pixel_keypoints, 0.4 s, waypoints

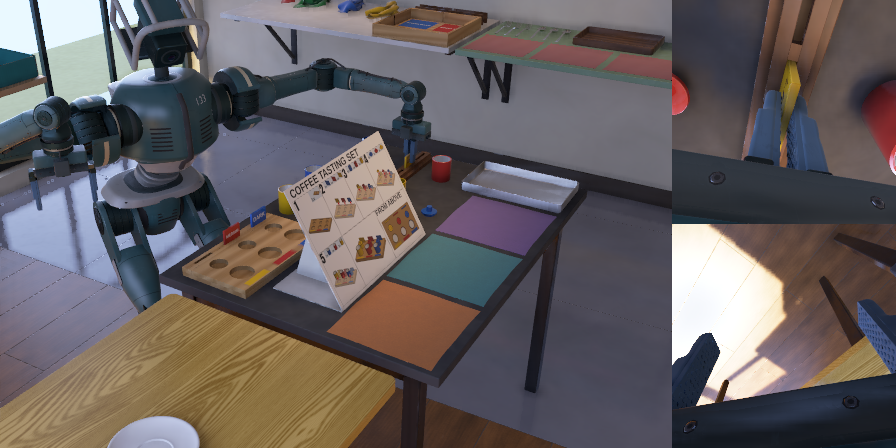R -612 -55 1797, -1 88 47, 93 -17 33, 110. L 227 -203 2425, 0 88 47, 85 25 -46, 7. Base. Camera 1007, 0 -88 -47

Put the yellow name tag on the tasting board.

R224390500203470500261456500 L574341498575397499569395497 B500500500
